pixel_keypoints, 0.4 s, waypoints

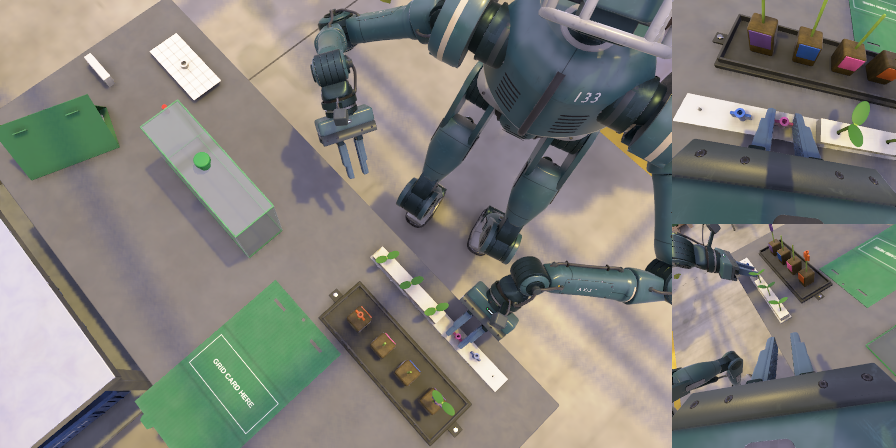R 43 -111 1071, 26 88 40, -94 32 -10, 20. L 261 240 1115, -55 67 50, -66 -72 23, 25. Base. Camera 1160, 0 -30 -95

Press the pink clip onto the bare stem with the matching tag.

R505334500 L662614471619660470625671475 B500500500
